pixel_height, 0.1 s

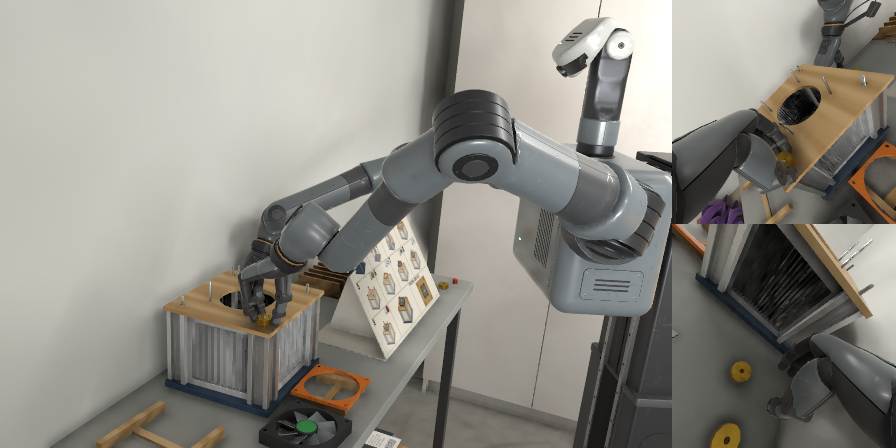R -164 651 1392, -8 99 11, -43 7 -90, 43, tips 17 17 124, 26 77 125, 6 77 124, -13 40 67. L -97 503 1058, 0 100 0, 81 0 -59, 22, tips 18 -27 124, 25 -65 124, 6 -67 125, -14 -43 57. Base. Camera 697, 2 29 96, 100 -6 0

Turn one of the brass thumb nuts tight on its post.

R250309046500500500501t500500500i500500500m500499500r500500500 L263314196500485500501t500501500i500498500m500499500r500501501 B500500500
